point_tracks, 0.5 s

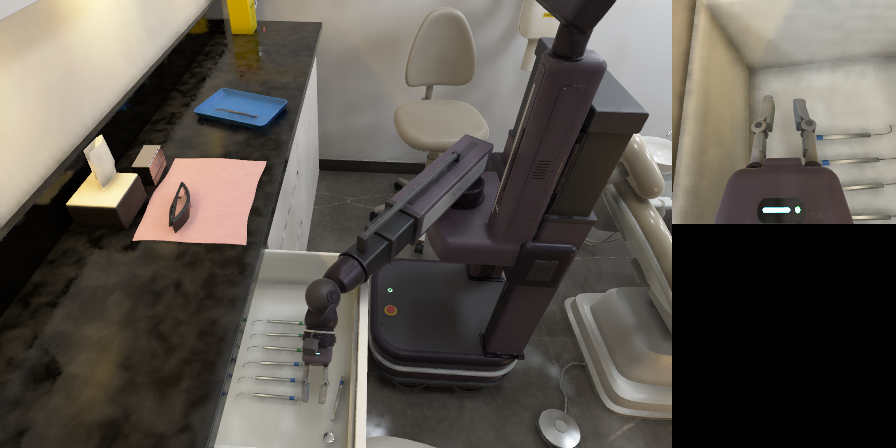R -44 339 852, -9 98 -20, -99 -7 9, 21. Camera 914, 0 -73 -68
0: (318.5, 332.8, 0.876)
1: (323.2, 396.6, 0.850)
2: (302.5, 394.4, 0.853)

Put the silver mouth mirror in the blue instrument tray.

0: (320.9, 335.1, 0.877)
1: (328.8, 397.9, 0.856)
2: (308.3, 396.7, 0.861)
